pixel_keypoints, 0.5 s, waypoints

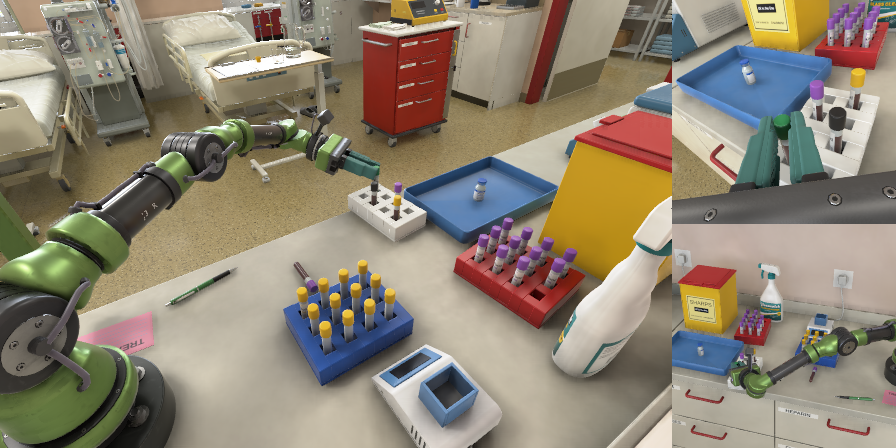R 83 -123 788, 91 40 -11, -34 59 -74, 15. Camera 477, -5 -79 -61

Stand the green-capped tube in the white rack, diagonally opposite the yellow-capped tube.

R488395507537419504533428511
